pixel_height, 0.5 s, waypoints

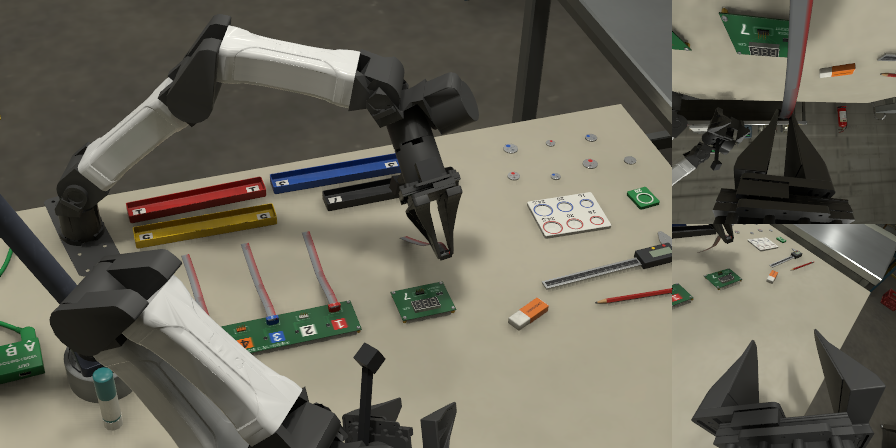R 88 1031 848, 61 42 67, 79 -43 -45, 75. L 135 1045 1139, 29 64 -71, 95 -16 25, 16. Camera 1149, -1 66 75, 100 1 0

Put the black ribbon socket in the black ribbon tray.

L441241114499501499490
